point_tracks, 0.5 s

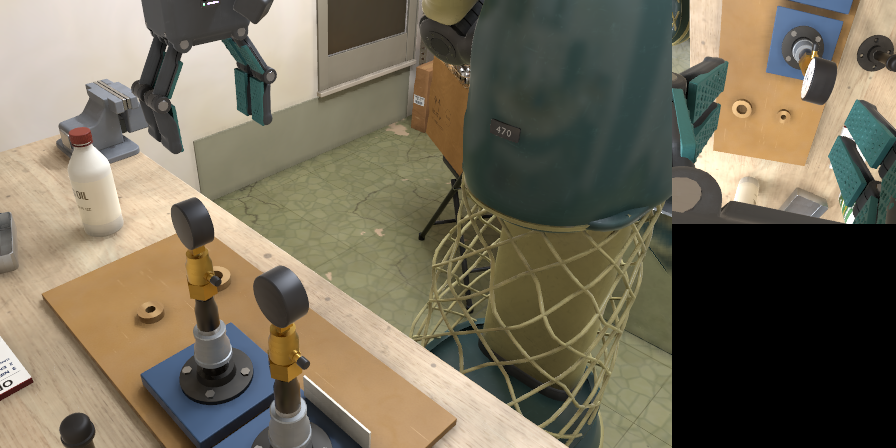R -123 -103 594, 0 82 57, -78 35 -51, 85. Base. Camera 620, 0 -83 -56
0: (193.5, -7.8, 0.526)
1: (255.5, 105.2, 0.621)
2: (160.1, 133.8, 0.567)
base: (0.000, 0.000, 0.000)

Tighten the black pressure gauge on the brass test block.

done
